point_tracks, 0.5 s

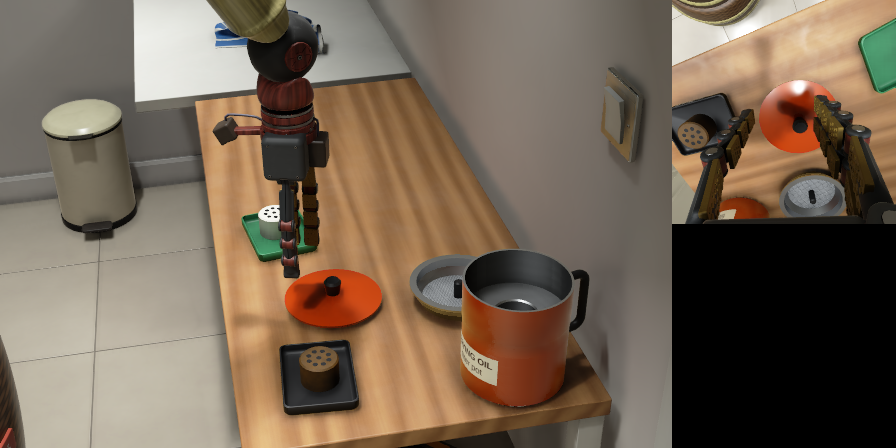R -51 31 1312, 4 85 52, 14 -52 84, 68. Camera 816, -4 -85 -53
0: (290.1, 165.3, 1.249)
1: (289.6, 265.2, 1.275)
2: (301.3, 228.9, 1.349)

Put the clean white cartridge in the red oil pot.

0: (276.1, 125.4, 1.351)
1: (275.9, 218.6, 1.377)
2: (287.4, 186.8, 1.451)
